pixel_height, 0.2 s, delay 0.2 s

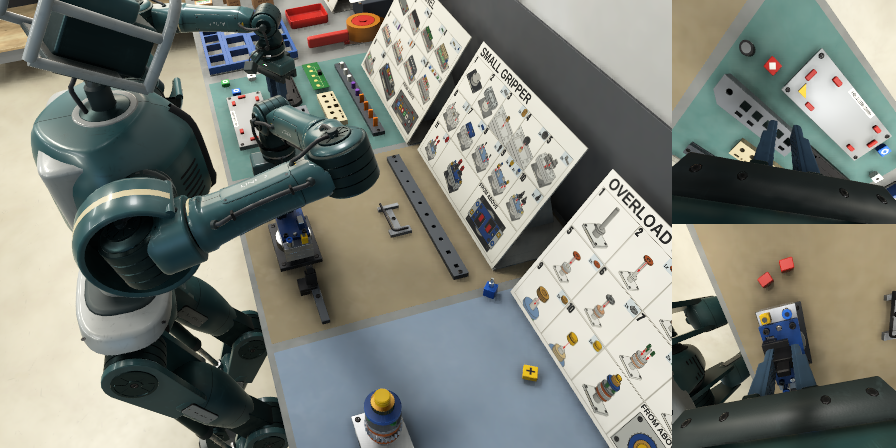R -160 828 940, -1 100 0, 97 0 25, 21. L -203 828 1328, 0 100 0, -73 0 69, 20. Base. Camera 938, -5 69 72, 100 7 0

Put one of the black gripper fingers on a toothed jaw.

R287204097500500500479 L278098109500500500500 B500500500
